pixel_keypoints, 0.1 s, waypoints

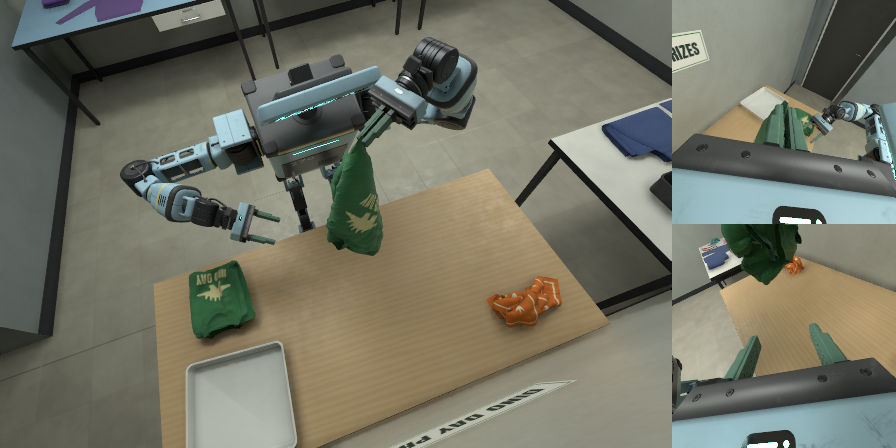R -196 20 974, 93 26 26, -11 87 -47, 68. L 60 -175 632, -67 74 4, -67 -62 40, 5. Base. Camera 1131, -7 -49 -87

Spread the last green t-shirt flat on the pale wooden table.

R400493501441490498435527498 L568310505524370508534382504 B500500500
